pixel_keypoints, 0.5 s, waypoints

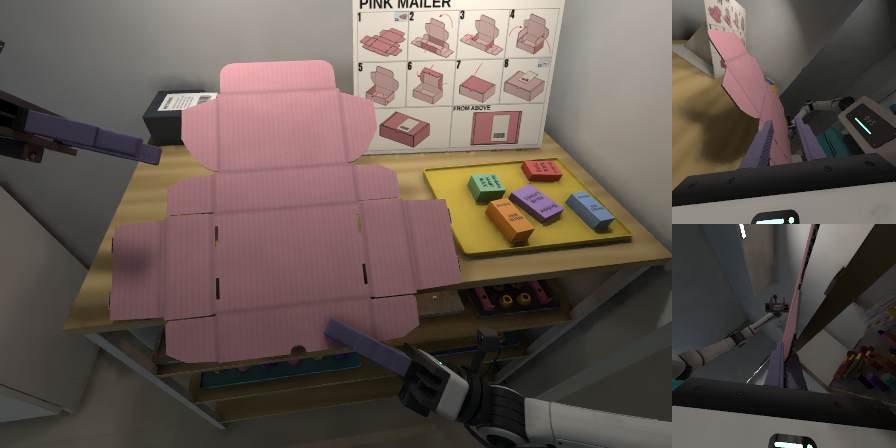R -1 143 435, -89 -46 -1, -8 14 99, 3. L -250 -94 405, 97 22 8, 9 0 -100, 40. Head -8 48. Camera 422, 0 -67 -74

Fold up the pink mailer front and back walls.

R572711525499661503497653494 L249369511 E500500
